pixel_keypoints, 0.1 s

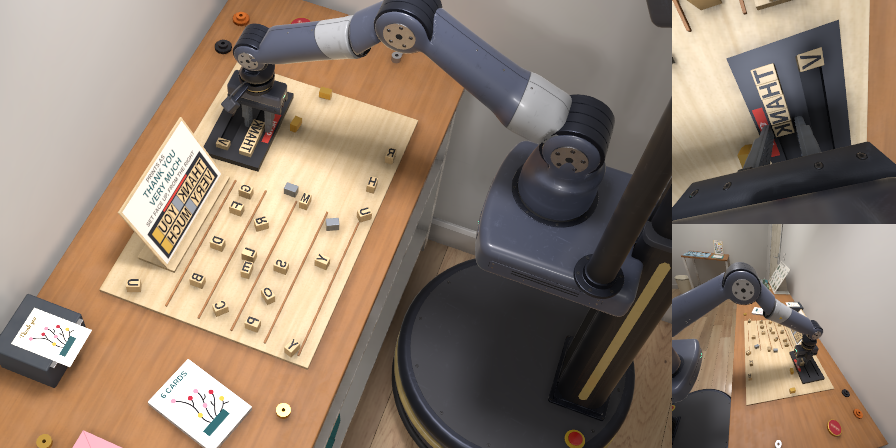R -159 -209 2020, -4 55 84, -95 -28 14, 33. Base. Camera 1617, 4 -55 -84

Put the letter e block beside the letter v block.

R421287497435351497408340498 B500500500
